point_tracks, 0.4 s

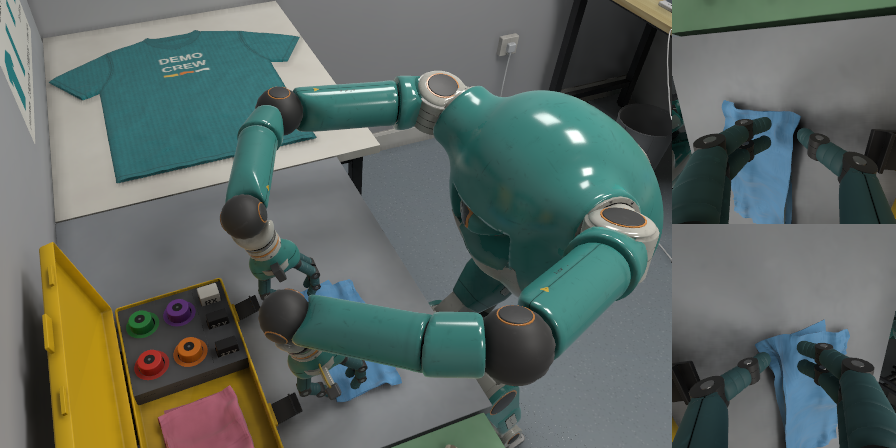R -73 128 1127, 32 59 74, 88 -47 0, 29, tips 0 -23 145, 12 22 147, -12 22 147. L 6 263 986, 32 59 74, -88 48 0, 28, tips 0 23 146, 12 -22 146, -12 -22 146. Base. Camera 1689, 0 -72 -70
0: (271.0, 255.5, 1.038)
1: (284.9, 296.7, 1.127)
2: (307.7, 284.7, 1.127)
3: (0.000, -0.023, 0.145)
4: (0.012, 0.022, 0.147)
5: (-0.012, 0.022, 0.147)
10: (313.2, 351.0, 0.897)
11: (325.8, 389.2, 0.986)
12: (351.3, 375.4, 0.986)
13: (0.000, 0.023, 0.146)
14: (0.012, -0.022, 0.146)
15: (-0.012, -0.022, 0.146)
base: (0.000, 0.000, 0.000)

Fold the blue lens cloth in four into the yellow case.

0: (271.6, 253.8, 1.036)
1: (281.1, 297.6, 1.124)
2: (311.0, 282.1, 1.125)
3: (0.000, -0.032, 0.146)
4: (0.012, 0.031, 0.147)
5: (-0.012, 0.031, 0.147)
10: (314.1, 349.7, 0.896)
11: (321.9, 390.7, 0.984)
12: (355.5, 372.7, 0.985)
13: (0.000, 0.032, 0.146)
14: (0.012, -0.031, 0.146)
15: (-0.012, -0.031, 0.146)
